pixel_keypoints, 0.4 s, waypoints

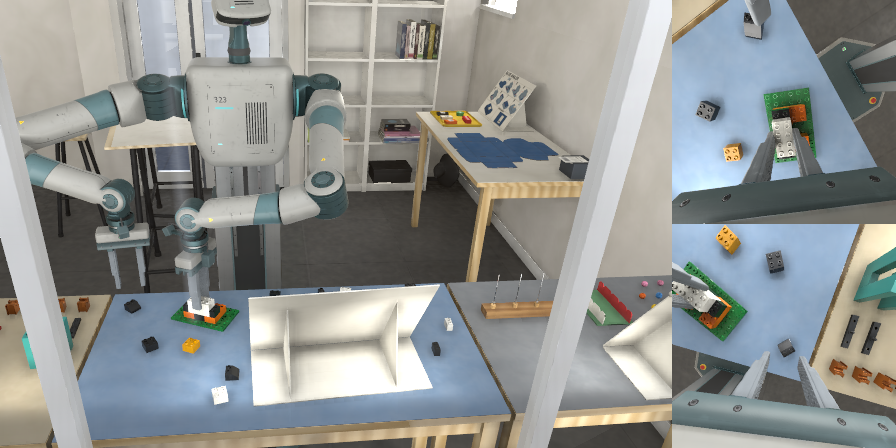R -564 158 1520, -3 89 45, -96 9 -25, 52. L -365 208 1496, -3 89 45, 30 -42 85, 31. Base. Camera 934, 3 -89 -45

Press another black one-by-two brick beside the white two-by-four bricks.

R289527500 L361554498371601503358622493 B500500500
